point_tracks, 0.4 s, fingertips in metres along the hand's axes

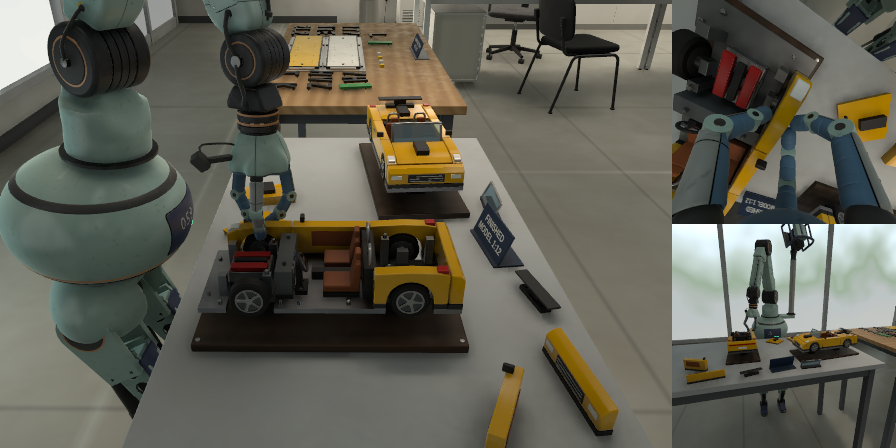R -114 0 882, -1 91 42, 2 -42 91, 19, tips 0 -24 147, 9 11 142, -8 11 142. Base. Camera 550, 0 -87 -49
0: (258.6, 148.5, 0.831)
1: (260.0, 228.2, 0.864)
2: (263.5, 217.7, 0.899)
3 thumb: (0.000, -0.024, 0.147)
4 index: (0.009, 0.011, 0.142)
5 middle: (-0.008, 0.011, 0.142)
base: (0.000, 0.000, 0.000)

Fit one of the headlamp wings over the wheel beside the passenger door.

0: (258.2, 146.1, 0.828)
1: (259.7, 226.4, 0.860)
2: (263.3, 215.5, 0.896)
3 thumb: (0.000, -0.024, 0.146)
4 index: (0.010, 0.011, 0.142)
5 middle: (-0.010, 0.012, 0.142)
